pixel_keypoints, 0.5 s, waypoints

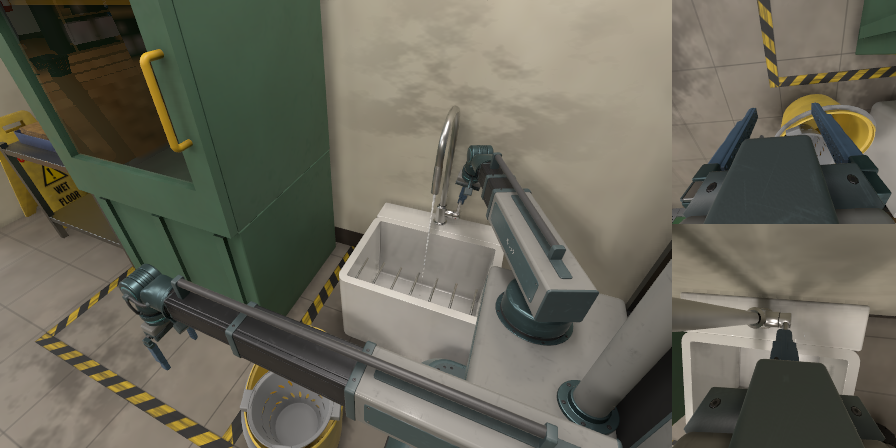R 462 -86 1289, 6 54 84, 89 35 -28, 0. L -388 312 869, 5 79 61, 44 -57 69, 80. Camera 1200, -5 -79 -61

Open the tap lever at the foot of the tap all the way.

R630440480619470482624473482 L327641499359662499328711499
